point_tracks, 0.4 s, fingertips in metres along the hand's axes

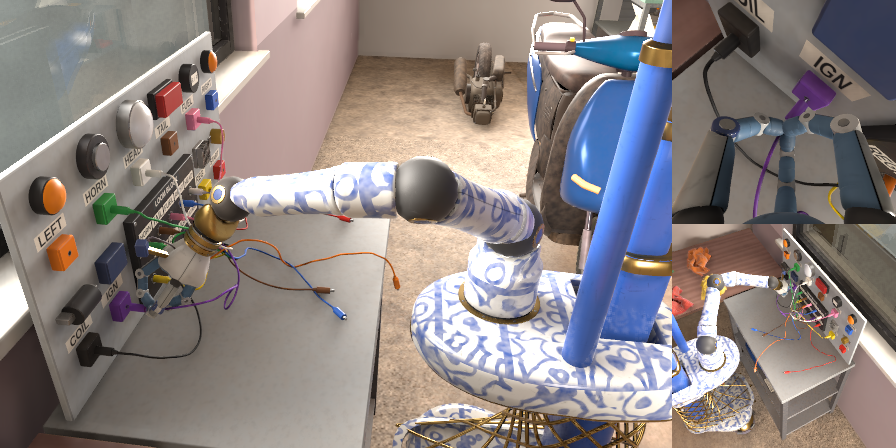R -323 150 1022, -61 76 22, -13 -37 92, 0, tips 0 -7 134, 8 2 130, -3 6 134. Base. Camera 742, 1 -86 -51
0: (187.6, 257.6, 0.996)
1: (148.5, 312.1, 1.013)
2: (150.4, 306.4, 1.031)
3 thumb: (0.000, -0.007, 0.134)
4 index: (0.008, 0.002, 0.130)
5 middle: (-0.003, 0.006, 0.134)
base: (0.000, 0.000, 0.000)

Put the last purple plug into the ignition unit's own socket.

0: (185.4, 259.7, 0.998)
1: (142.5, 310.7, 1.015)
2: (144.6, 304.8, 1.034)
3 thumb: (0.000, 0.006, 0.123)
4 index: (-0.003, -0.002, 0.121)
5 middle: (0.013, -0.008, 0.117)
